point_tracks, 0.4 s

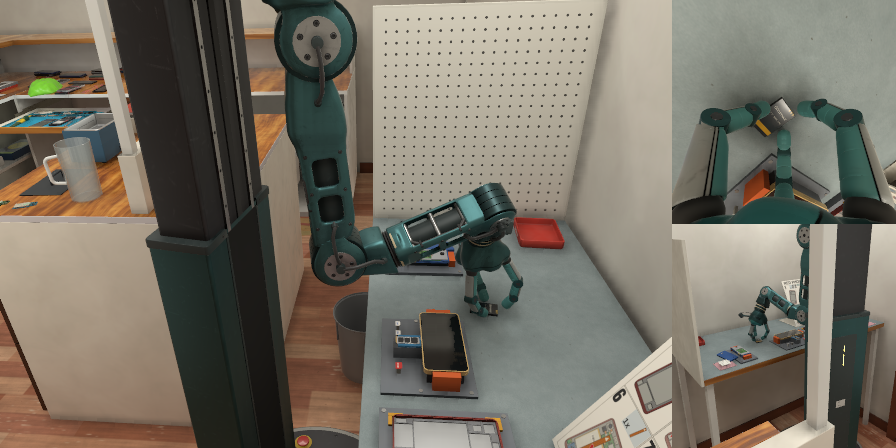R 303 153 988, 27 88 38, 21 34 -92, 38, tips 0 -28 152, 23 14 152, -24 14 152. Base. Camera 629, -4 -88 -47
0: (480.2, 248.0, 0.942)
1: (482.8, 294.1, 1.015)
2: (497.4, 308.4, 0.961)
3: (0.000, -0.028, 0.152)
4: (0.023, 0.014, 0.152)
5: (-0.024, 0.014, 0.152)
base: (0.000, 0.000, 0.000)

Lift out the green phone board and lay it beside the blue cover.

0: (479.5, 238.1, 0.937)
1: (480.7, 283.7, 1.016)
2: (498.4, 300.6, 0.951)
3: (0.000, -0.036, 0.152)
4: (0.031, 0.018, 0.153)
5: (-0.031, 0.018, 0.152)
